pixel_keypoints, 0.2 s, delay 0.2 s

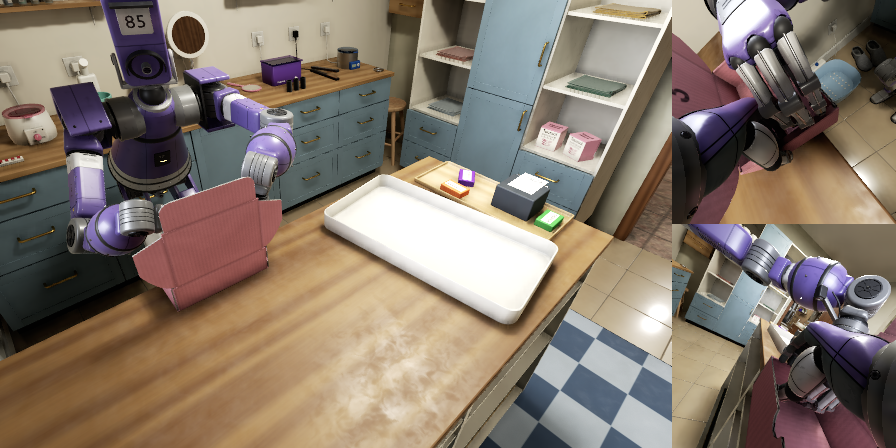R -279 6 1014, 41 49 77, 75 -66 2, 42, tips 15 19 125, 21 73 126, 4 79 127, -13 75 122. L -209 57 1007, 25 64 73, 75 -60 27, 7, tips 14 -37 123, 21 -59 124, 4 -59 125, -13 -58 121. Base. Camera 685, 3 -80 -60

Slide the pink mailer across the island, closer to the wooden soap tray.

R341447440361505441379485447t500505500i500494499m500496499r500494500 L397485500421528500415534502t501491498i500505498m501504498r500501499 B500500500
